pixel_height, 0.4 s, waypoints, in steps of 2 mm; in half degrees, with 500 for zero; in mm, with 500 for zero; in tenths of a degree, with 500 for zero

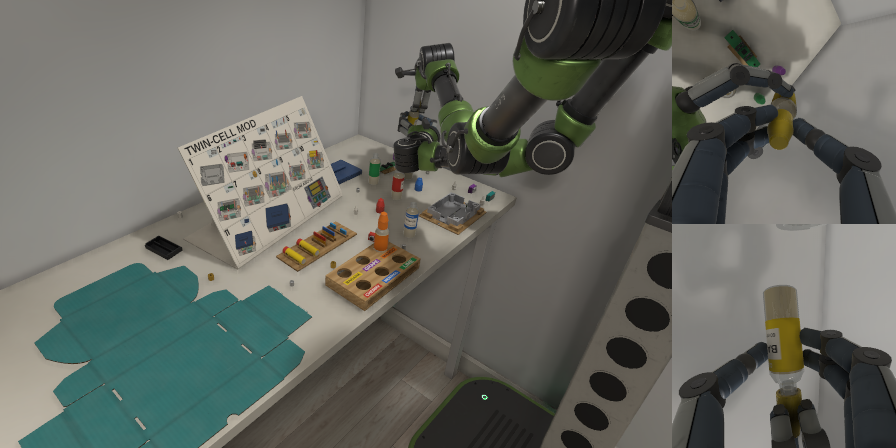R 251 552 1374, -11 -4 99, -99 0 -11, 26, tips 0 -21 145, 12 22 146, -12 22 147. L 252 499 1355, -4 90 44, 7 -43 90, 12, tips 0 14 144, 12 -14 146, -12 -16 146. Base. Camera 1545, 2 57 82, 100 -3 0

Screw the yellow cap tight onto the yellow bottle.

R413117497501494497485t500515495i500487496m500487496 L416104521497545524488t500484493i500515494m500516494 B500500500
